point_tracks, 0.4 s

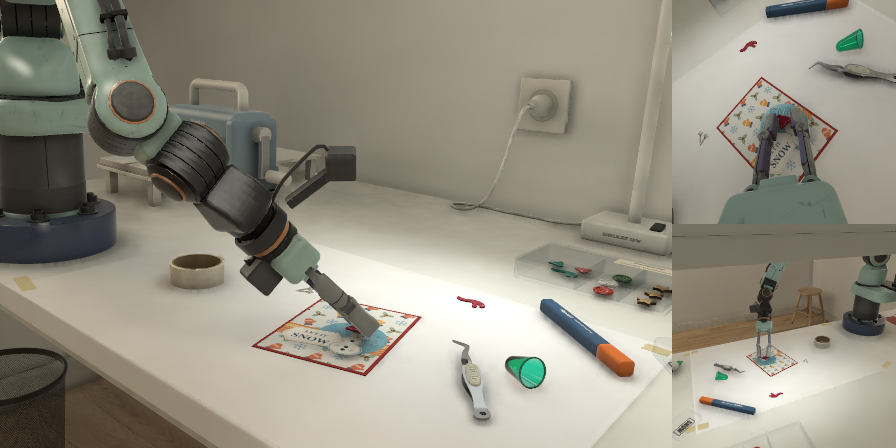R 16 79 580, 62 62 47, 42 24 -87, 18. Camera 250, 4 -97 -25
0: (261.3, 228.8, 0.523)
1: (343.7, 305.3, 0.596)
2: (362.7, 320.7, 0.563)

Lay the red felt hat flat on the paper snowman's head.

0: (262.6, 234.7, 0.525)
1: (345.4, 309.9, 0.597)
2: (363.4, 324.9, 0.566)
